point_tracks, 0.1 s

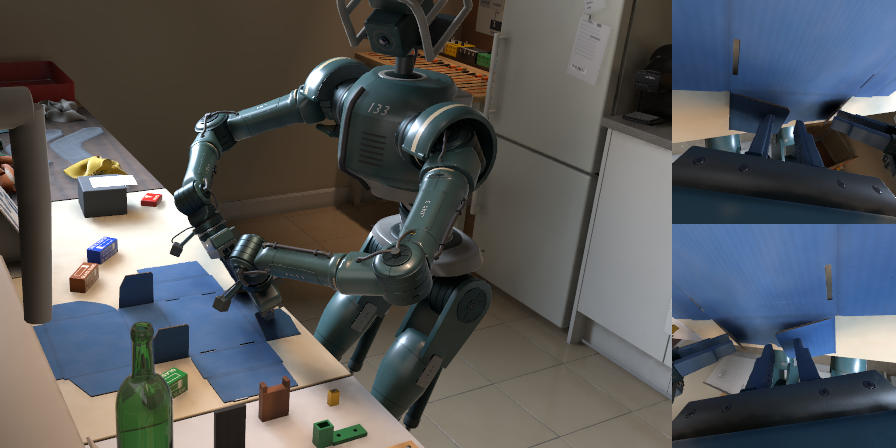R -198 125 1763, 50 86 11, -33 6 94, 28. L -144 167 1668, 5 53 85, -50 -72 48, 29. Base. Camera 1602, 6 -92 -38
0: (213.0, 233.3, 1.750)
1: (244.5, 281.7, 1.741)
2: (239.5, 281.7, 1.786)
10: (255.7, 277.7, 1.567)
11: (258.1, 296.9, 1.680)
12: (269.2, 315.3, 1.656)
base: (0.000, 0.000, 0.000)

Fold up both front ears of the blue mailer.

0: (213.8, 239.8, 1.751)
1: (245.3, 288.2, 1.742)
2: (240.3, 288.1, 1.787)
10: (255.0, 283.0, 1.575)
11: (257.2, 301.6, 1.689)
12: (268.4, 319.9, 1.666)
